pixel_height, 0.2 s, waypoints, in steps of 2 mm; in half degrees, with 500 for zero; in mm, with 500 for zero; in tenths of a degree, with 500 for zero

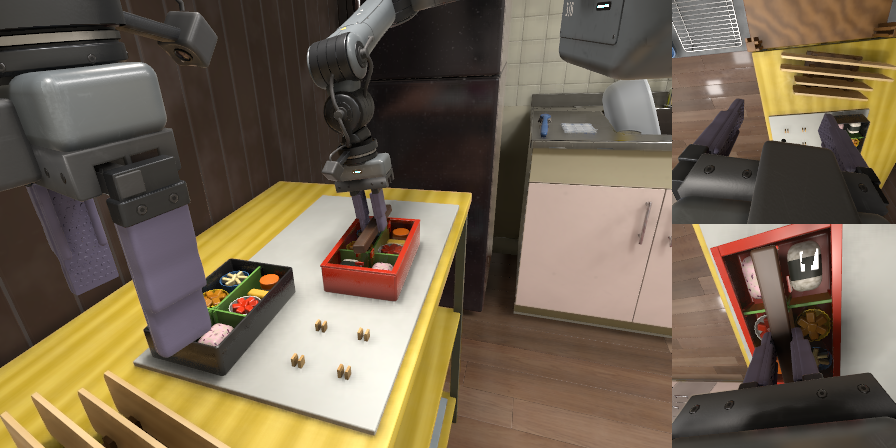R 43 328 712, 15 99 -6, -92 16 35, 21. L -131 129 209, 0 100 0, -78 0 62, 94. Base. Camera 1279, -3 41 91, 100 8 0

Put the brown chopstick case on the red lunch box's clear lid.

R372226472497500493497 L128291575
